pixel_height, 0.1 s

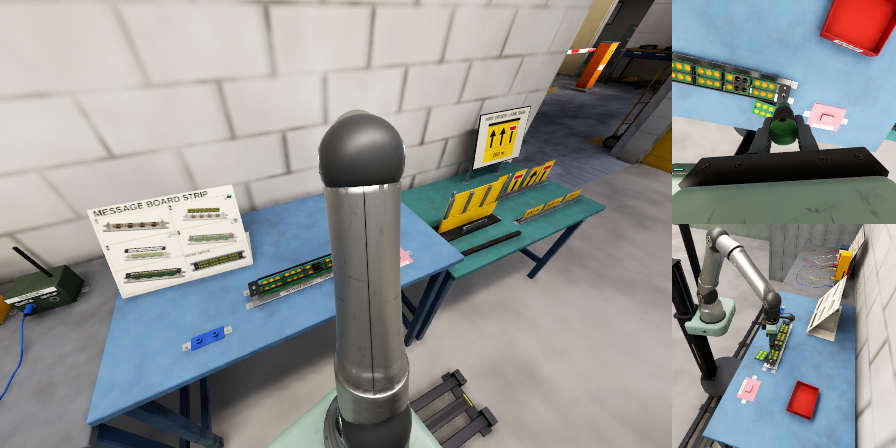R 47 486 596, 0 100 1, 74 -1 68, 31. Base. Camera 713, 0 66 75, 100 0 0

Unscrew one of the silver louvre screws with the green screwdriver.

R350216224500454500491 B500500500
